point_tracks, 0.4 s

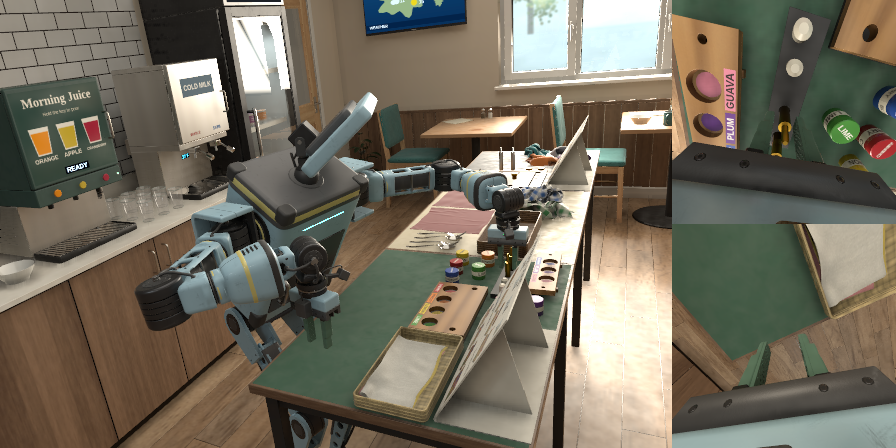R -38 261 1201, 11 94 33, 74 14 -65, 41. L 528 124 1624, 11 94 34, -88 -6 47, 28. Base. Camera 769, -12 -94 -33
0: (312.0, 290.6, 1.162)
1: (309.0, 334.2, 1.221)
2: (328.3, 341.8, 1.181)
10: (506.9, 226.9, 1.583)
11: (499.1, 262.5, 1.635)
12: (515.1, 264.1, 1.613)
base: (0.000, 0.000, 0.000)

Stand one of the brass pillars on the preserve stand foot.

10: (507.1, 228.6, 1.585)
11: (499.3, 264.2, 1.637)
12: (515.3, 265.7, 1.614)
